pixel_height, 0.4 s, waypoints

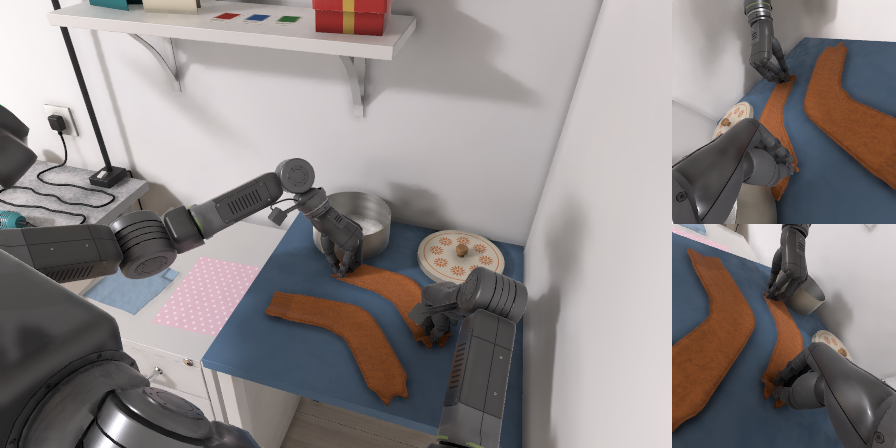R 178 665 567, 0 100 3, -26 -3 96, 0, tips 15 38 126, 23 50 126, 5 50 126, -13 47 122, -27 49 110. L 13 664 729, 2 100 -1, -91 3 42, 0, tips 13 -38 125, 20 -50 126, 3 -51 125, -13 -47 122, -27 -49 110. Base. Camera 681, 0 60 80, 100 0 0

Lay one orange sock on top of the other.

R430316040500500501500t502520493i498490496m500495497r500500500l500500500 L347263039498500497500t503482493i499511496m501504498r500499500l500499500 B500500500
